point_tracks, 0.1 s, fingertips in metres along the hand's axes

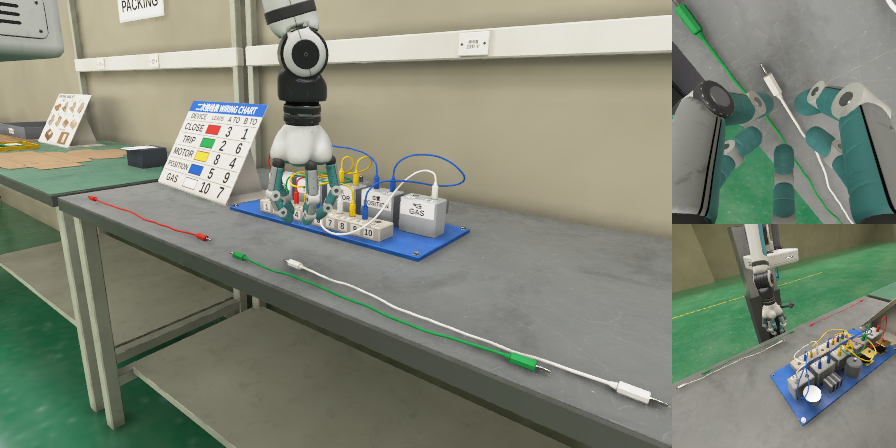R -58 -22 748, -3 93 36, 84 22 -50, 38, tips 0 -27 147, 26 -9 147, 16 22 147, -16 22 147, -26 -9 146. Camera 302, 2 -96 -29
0: (301.3, 140.4, 0.705)
1: (288.2, 207.0, 0.763)
2: (315.1, 213.9, 0.734)
3 thumb: (0.000, -0.027, 0.147)
4 index: (0.026, -0.009, 0.147)
5 middle: (0.016, 0.022, 0.147)
6 ring: (-0.016, 0.022, 0.147)
7 little: (-0.026, -0.009, 0.146)

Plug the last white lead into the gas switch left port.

0: (302.3, 158.3, 0.709)
1: (287.2, 222.6, 0.767)
2: (311.6, 231.9, 0.733)
4 index: (0.026, -0.009, 0.146)
5 middle: (0.016, 0.021, 0.147)
7 little: (-0.026, -0.008, 0.147)
